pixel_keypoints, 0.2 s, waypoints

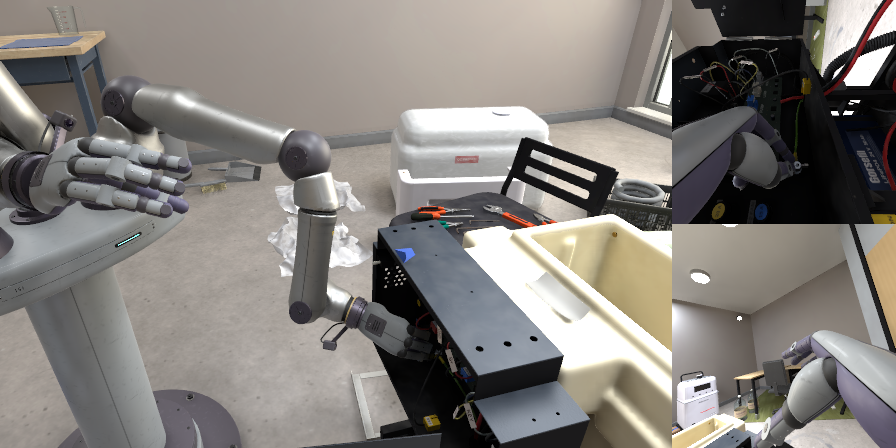R -171 -34 492, 93 28 23, 29 -18 -94, 106, tips 16 -12 136, 28 115 137, 6 116 138, -18 116 134. L 186 254 934, 84 34 42, -39 -15 91, 0, tips 17 -44 136, 23 -56 138, 6 -33 81, -11 -28 70. Camera 1216, -3 -87 -49

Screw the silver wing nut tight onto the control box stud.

R219399500 L546665500590682500597688500t504484494i499515493m500501497r500500500
